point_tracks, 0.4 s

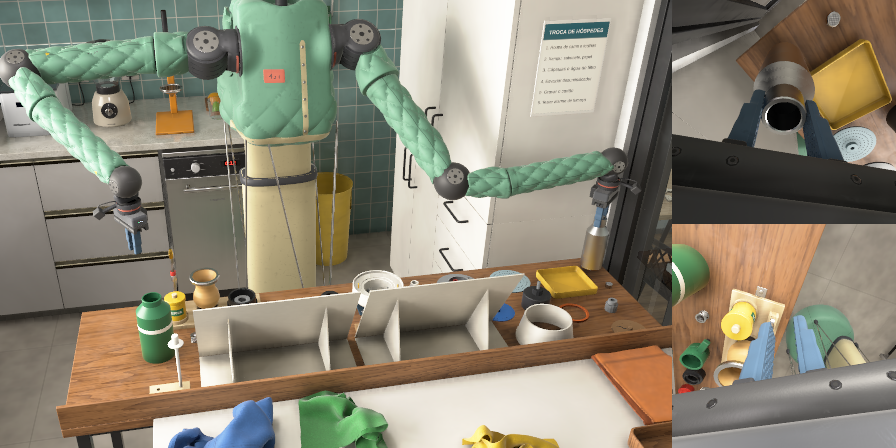R -579 67 2053, -1 88 48, -68 -35 64, 21. L 855 -11 2309, -1 88 48, -60 38 -70, 39. Base. Camera 2081, 1 -88 -48
0: (128.6, 209.5, 1.995)
1: (137.7, 249.1, 2.040)
2: (130.5, 243.8, 2.066)
10: (606.3, 186.3, 2.251)
11: (596.0, 223.1, 2.288)
12: (602.2, 216.3, 2.329)
base: (0.000, 0.000, 0.000)

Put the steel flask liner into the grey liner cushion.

0: (128.6, 209.4, 1.995)
1: (137.7, 249.0, 2.040)
2: (130.5, 243.7, 2.066)
10: (612.5, 159.7, 2.199)
11: (601.8, 197.1, 2.241)
12: (608.1, 192.0, 2.273)
